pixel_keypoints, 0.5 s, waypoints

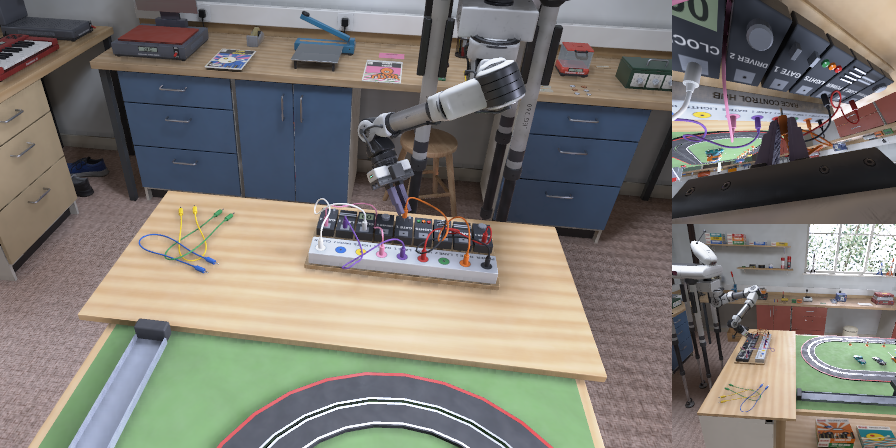R 177 -40 1388, 35 93 -6, 86 -29 43, 12. Base. Camera 890, 2 -81 -58

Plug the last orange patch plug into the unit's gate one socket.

R549427515563490515569487511 B500500500
